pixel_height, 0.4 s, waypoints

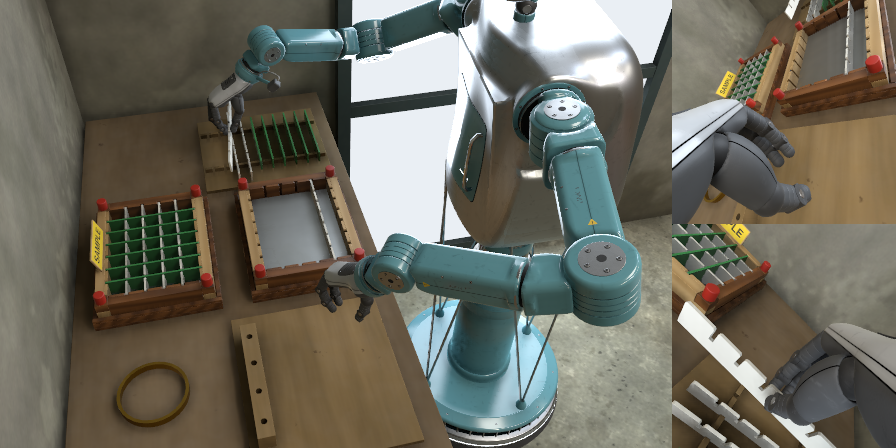R -257 944 1330, -1 100 1, -97 -1 -23, 1, tips 15 38 124, 21 55 126, 4 54 125. L 18 926 764, 0 100 0, 80 0 -60, 33, tips 15 -23 124, 21 -71 125, 4 -71 126. Base. Camera 1065, 0 69 73, 100 0 0

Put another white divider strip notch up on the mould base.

R262158122502498501499t500503499i500499500m500499499 L347307138500500500501t500500500i500500500m500500500 B500500500
